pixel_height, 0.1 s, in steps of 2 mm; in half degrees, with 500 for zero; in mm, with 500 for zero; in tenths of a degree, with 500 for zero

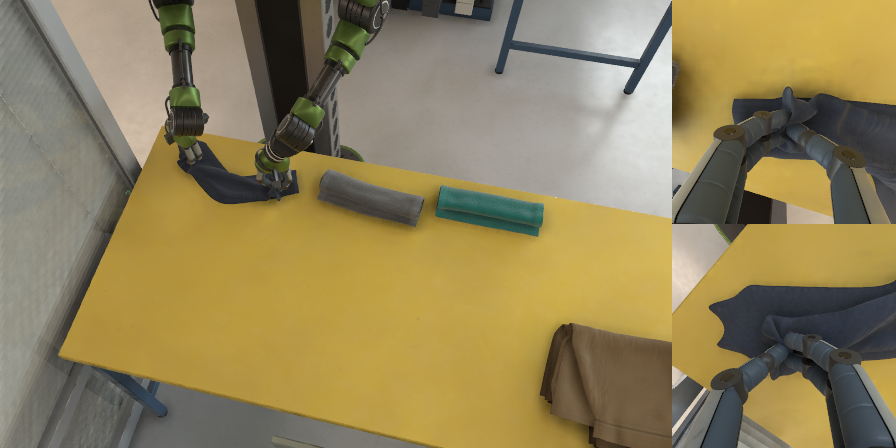R -461 1499 1032, -1 100 -1, 67 0 -74, 0, tips 0 -5 146, 12 9 147, -12 7 147. L -210 1500 932, 0 100 -1, -99 0 -12, 0, tips 0 10 145, 12 -3 146, -12 -3 147. Base. Camera 2328, -3 88 47, 100 3 0

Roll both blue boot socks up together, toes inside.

R191153413501500499500t500517491i500485493m500487494 L277182413500500500500t500484492i500511495m500513494 B500500500
